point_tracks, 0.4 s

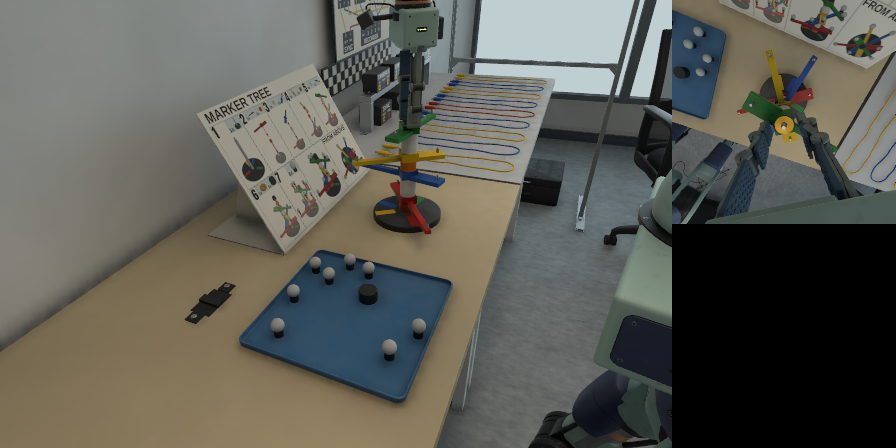R 141 -213 853, 5 85 52, -17 -50 85, 40. Base. Camera 491, -5 -86 -51
0: (411.0, 44.4, 0.791)
1: (413.8, 115.9, 0.828)
2: (404.1, 106.7, 0.879)
base: (0.000, 0.000, 0.000)

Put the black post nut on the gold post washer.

0: (411.4, 35.2, 0.780)
1: (414.2, 108.1, 0.817)
2: (404.3, 99.2, 0.868)
